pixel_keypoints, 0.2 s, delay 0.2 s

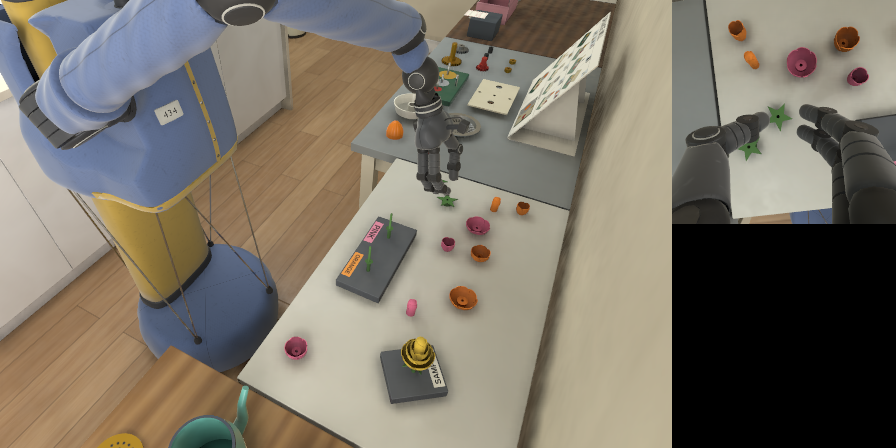R 267 -106 1055, 34 79 51, -64 59 -49, 37, tips 0 -31 176, 15 29 178, -15 29 178. Base. Camera 749, 0 -71 -70

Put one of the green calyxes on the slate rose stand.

R599364506618420503602441502t500500500i500500500m500500500 B500500500
